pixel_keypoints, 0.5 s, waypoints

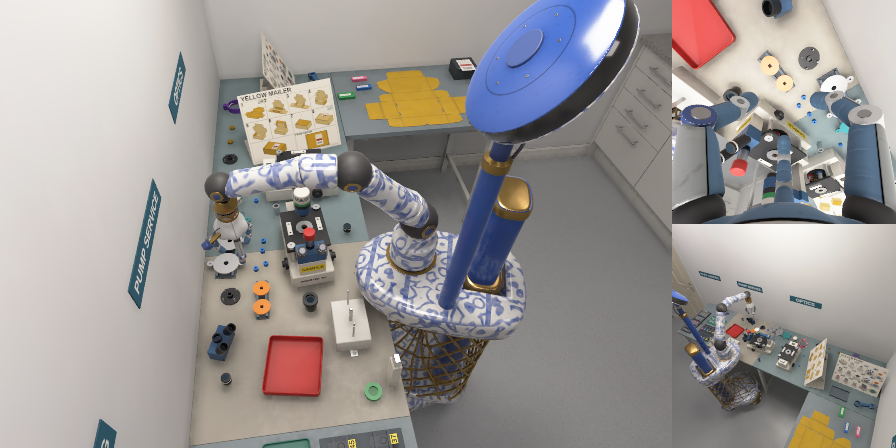R -285 74 1259, 0 66 75, -47 -67 58, 66, tips 0 -41 147, 36 20 147, -35 21 147. Base. Camera 2093, 0 -66 -75

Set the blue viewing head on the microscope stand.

R375594529393642530373614523t500500500i500501500m500500500 B500500500
